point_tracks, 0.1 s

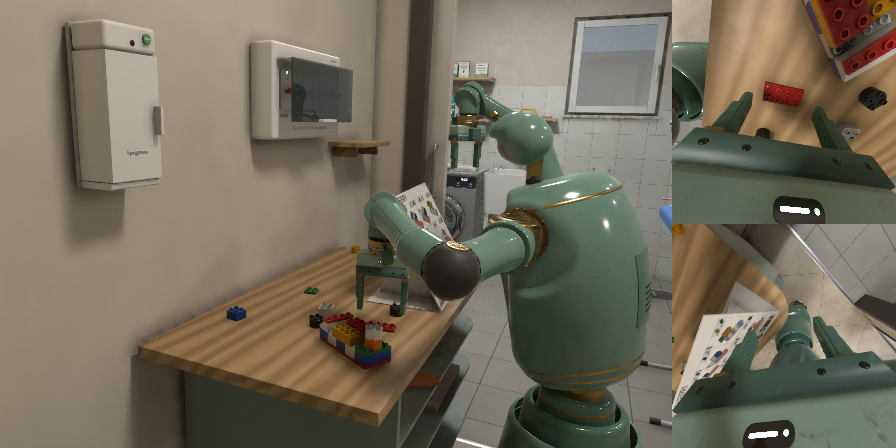R 412 -191 1659, -2 98 20, 89 -7 44, 77. L 100 181 1147, -3 98 19, -97 -8 24, 84. Base. Camera 1276, 2 -98 -20
0: (466.8, 124.7, 1.635)
1: (452.1, 163.4, 1.637)
2: (476.0, 162.7, 1.680)
10: (382.8, 252.1, 1.124)
11: (357.3, 302.2, 1.160)
12: (403.7, 307.7, 1.135)
base: (0.000, 0.000, 0.000)

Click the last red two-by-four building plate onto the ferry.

0: (466.8, 124.8, 1.635)
1: (452.1, 163.4, 1.637)
2: (476.0, 162.8, 1.680)
10: (383.0, 252.4, 1.124)
11: (357.4, 302.4, 1.160)
12: (403.9, 307.9, 1.135)
